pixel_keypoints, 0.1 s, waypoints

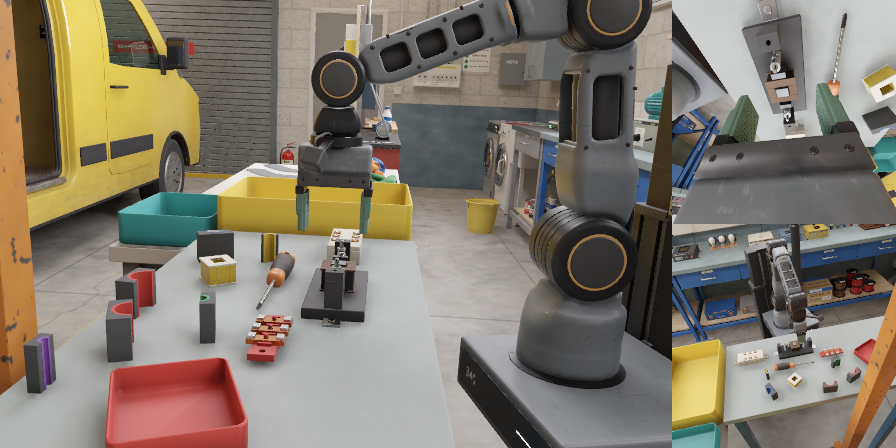R -3 -4 814, -4 98 22, -100 -5 7, 72. Base. Camera 298, 4 -97 -22

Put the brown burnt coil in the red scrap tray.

R507402537537531536473526536 B500500500
